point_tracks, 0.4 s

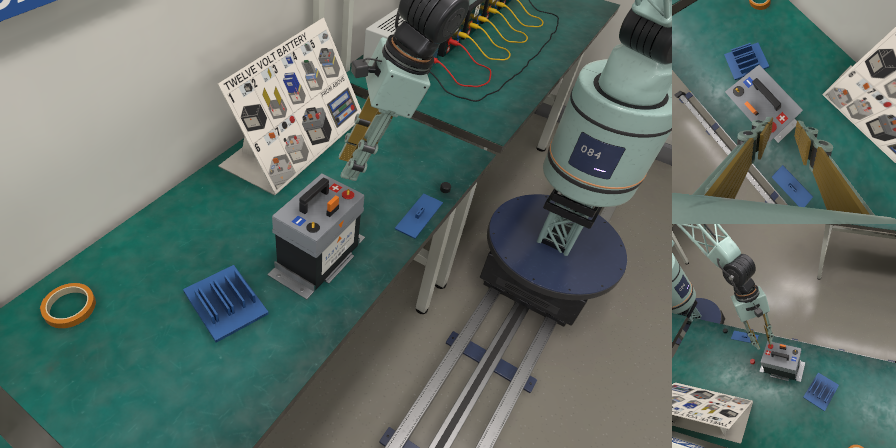R 32 -130 1096, -38 65 66, -6 -72 69, 46. Base. Camera 932, 3 -69 -72
0: (375.6, 112.7, 1.017)
1: (351.9, 169.7, 1.073)
2: (349.3, 148.9, 1.118)
base: (0.000, 0.000, 0.000)

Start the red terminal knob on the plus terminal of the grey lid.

0: (371.2, 104.8, 1.058)
1: (359.8, 163.9, 1.111)
2: (346.8, 145.2, 1.153)
